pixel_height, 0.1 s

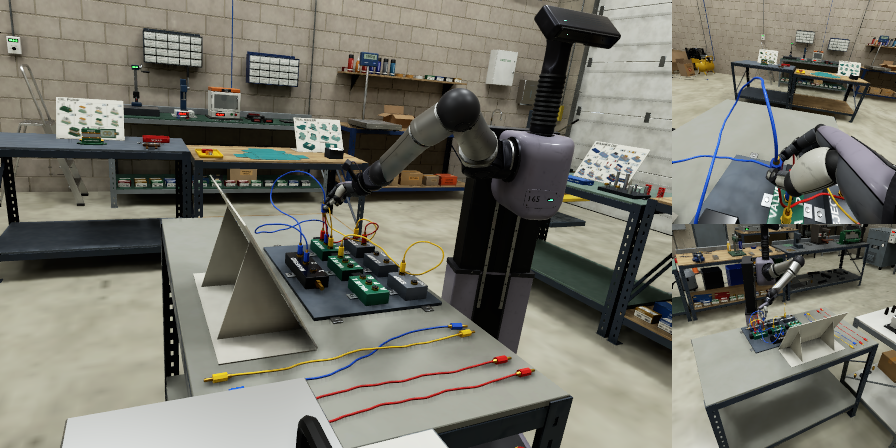R -3 333 1286, -66 74 -12, -18 0 98, 2, tips 13 29 104, 13 51 105, 5 38 53, -8 36 47. Base. Camera 503, 2 29 96, 100 -8 0

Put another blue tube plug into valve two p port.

R337216162499523501498t501513495i502488495m500500501r500500500 B500500500
